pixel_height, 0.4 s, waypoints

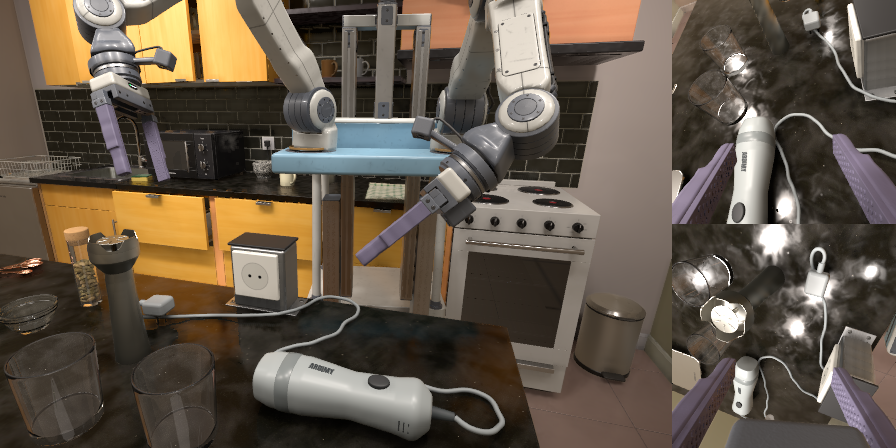R -293 88 566, 29 91 -30, 16 26 95, 80. L 45 174 451, -76 65 -4, 17 27 95, 80. Camera 344, 0 29 96, 100 0 0

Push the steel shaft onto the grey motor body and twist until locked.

R111208219527461536500 L320322107497506477500
